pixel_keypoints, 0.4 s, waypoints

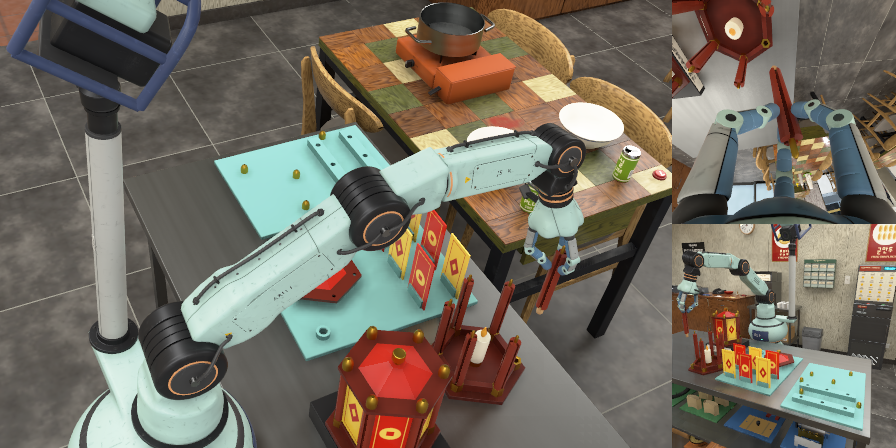R 412 72 1459, 17 78 60, 98 -8 -17, 18, tips 0 -14 146, 15 9 146, -16 10 146. Base. Camera 2186, 8 -72 -69

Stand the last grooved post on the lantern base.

R699550558693620555705618556t500506497i485495492m515494493 B500500500
